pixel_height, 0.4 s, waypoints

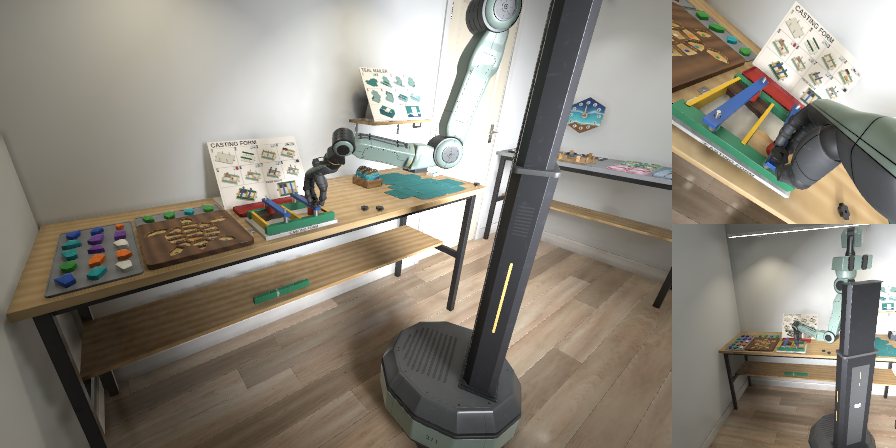R -68 383 1119, -2 100 2, -60 -3 80, 26, tips 11 33 148, 31 80 150, 7 76 149, -14 52 67. Base. Camera 488, 1 39 92, 100 -1 0

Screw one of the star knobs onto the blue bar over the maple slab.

R316197112500496500522t508490501i500508500m501512501r500498509 B500500500
